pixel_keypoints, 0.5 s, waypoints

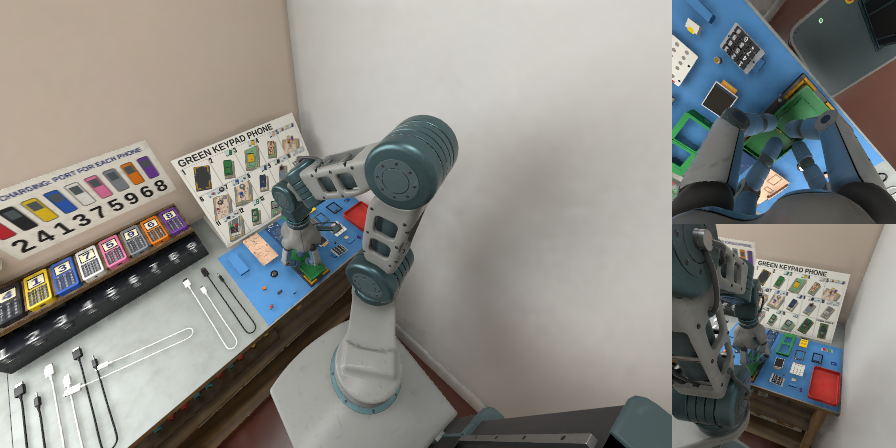R -93 99 738, 0 65 76, -72 53 -45, 35, tips 0 -25 158, 15 0 153, 0 29 158, -16 0 153. Base. Camera 665, 0 -65 -76

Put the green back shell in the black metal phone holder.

R464511504473543499463555508t500508497i500500500m500487495r500500500 B500500500
